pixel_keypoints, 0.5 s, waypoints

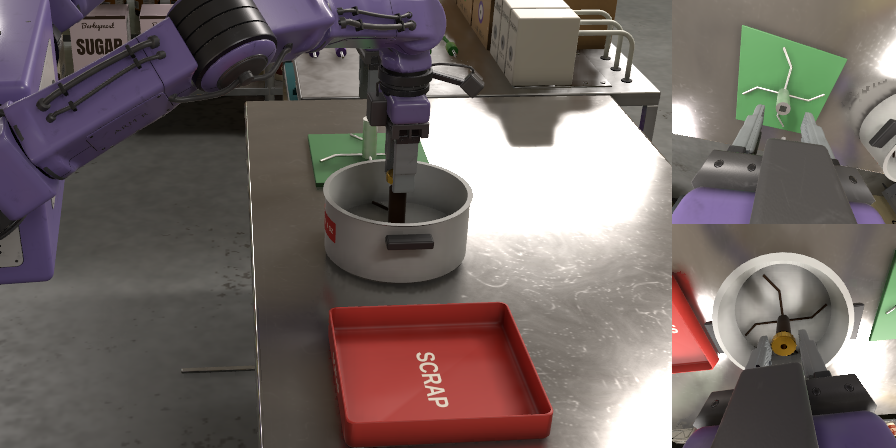R 85 -66 1404, -2 88 48, -15 -48 87, 41. L 58 -201 1668, -2 88 48, 17 47 -86, 54. Base. Camera 1616, 2 -88 -48

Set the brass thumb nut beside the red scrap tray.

R566300500542432510581419491 L538202500 B500500500
